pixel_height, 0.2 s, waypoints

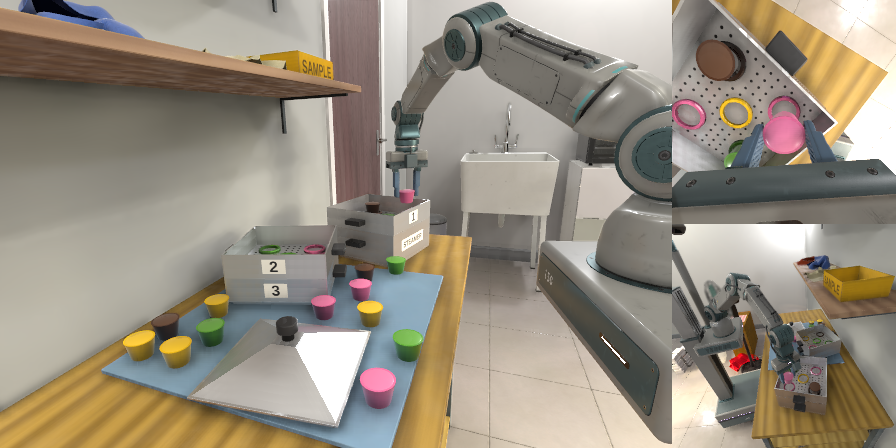R 198 210 1074, 0 100 -1, 98 0 17, 47. Camera 382, -1 27 96, 100 4 0

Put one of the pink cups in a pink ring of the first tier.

R405207125500501500498
